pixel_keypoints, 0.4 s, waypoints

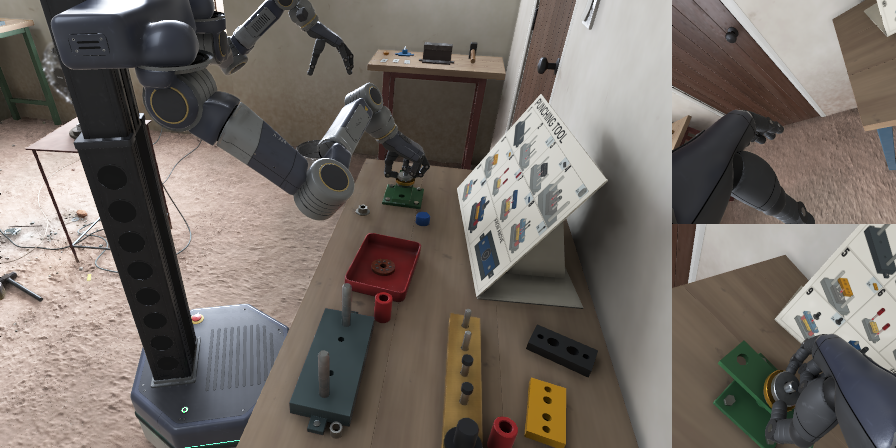R 177 -114 1167, 0 83 55, 100 2 -2, 20, tips 17 23 106, 17 70 107, 6 45 63, -11 43 56, -22 42 51. L -17 -457 1357, -1 83 55, -99 8 -13, 96, tips 15 12 123, 21 -106 124, 4 -106 125, -13 -107 122, -28 -104 102. Base. Camera 1425, 0 -83 -55

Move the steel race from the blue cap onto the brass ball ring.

R572368500558433501576434500t500498500i500502500m500500500r500500500l501499500 L493206500474272500512270500 B500500500
